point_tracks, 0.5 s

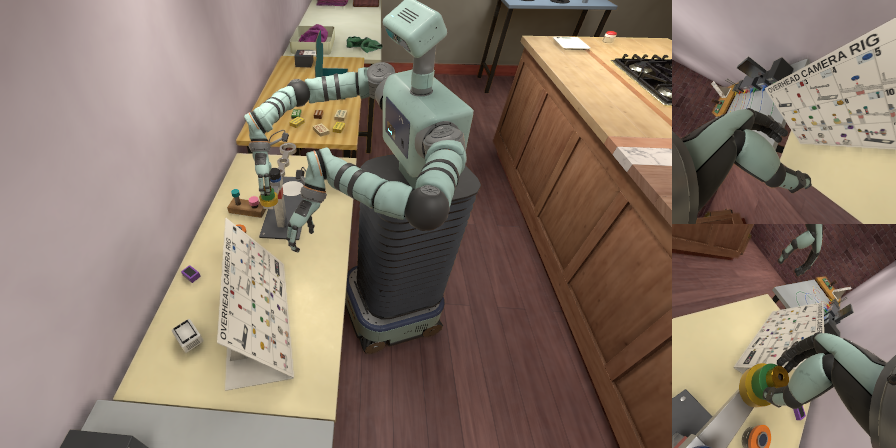R -221 -119 1156, 1 70 71, 2 71 -70, 33, tips 13 16 104, 18 62 105, 3 62 105. L -87 38 950, 8 73 67, 56 -59 58, 59, tips 13 -3 105, 18 -75 105, 3 -75 106. Base. Camera 1762, -1 -71 -70
0: (260.5, 154.9, 1.071)
1: (267.3, 180.9, 1.175)
2: (265.3, 191.5, 1.137)
3: (0.013, 0.016, 0.104)
4: (0.018, 0.062, 0.105)
5: (0.003, 0.062, 0.105)
10: (295.0, 202.4, 0.869)
11: (310.9, 228.5, 0.973)
12: (292.6, 246.9, 0.927)
13: (0.013, -0.003, 0.105)
14: (0.018, -0.075, 0.105)
15: (0.003, -0.075, 0.106)
base: (0.000, 0.000, 0.000)

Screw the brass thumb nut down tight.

0: (260.5, 154.5, 1.072)
1: (261.1, 183.6, 1.165)
2: (271.3, 188.5, 1.147)
3: (0.013, 0.020, 0.104)
4: (0.018, 0.057, 0.105)
5: (0.003, 0.058, 0.105)
10: (294.9, 202.7, 0.869)
11: (310.8, 228.7, 0.973)
12: (292.4, 247.2, 0.926)
base: (0.000, 0.000, -0.001)
